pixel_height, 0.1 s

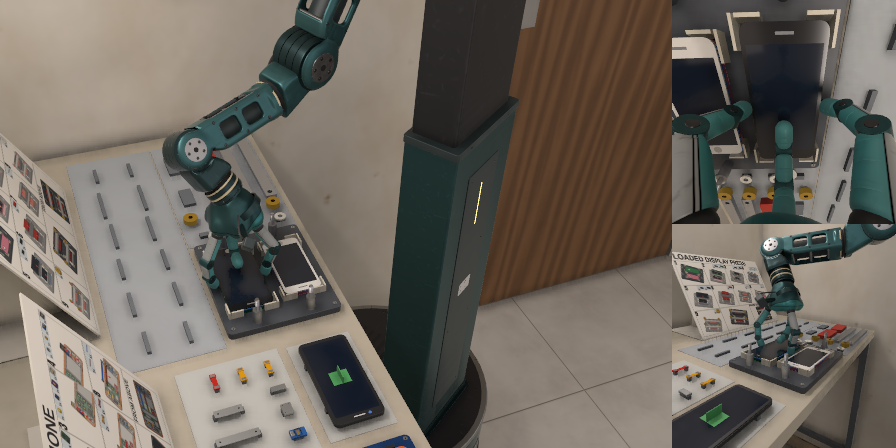R -144 1000 1106, 0 100 0, -99 0 17, 61, tips 0 -50 152, 48 27 153, 9 -5 134. Base. Camera 1030, 2 63 77, 100 -3 0

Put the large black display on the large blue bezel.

R236263030500500500497t500501500i498498500m500500500 B500500500
